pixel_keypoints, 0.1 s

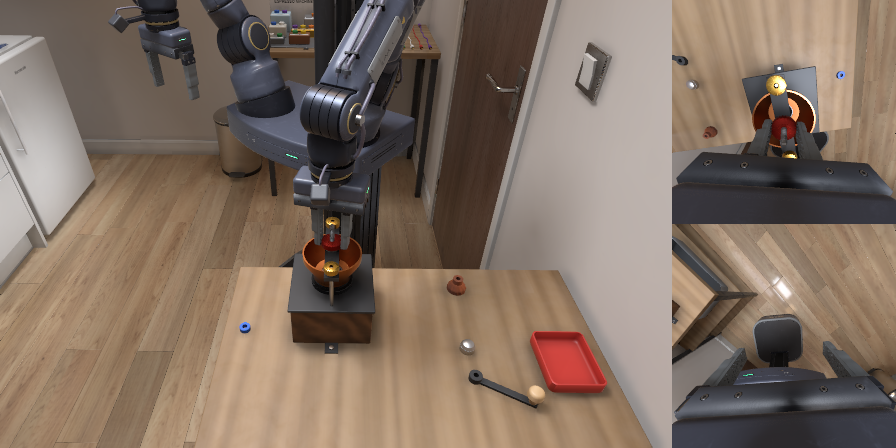R -342 -293 997, 0 80 61, -79 -37 49, 110. L -7 24 781, 0 80 61, -97 -16 20, 34. Base. Camera 1500, 0 -80 -61

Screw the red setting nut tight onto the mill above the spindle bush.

R328206500 L495429501483517501509524502 B500500500
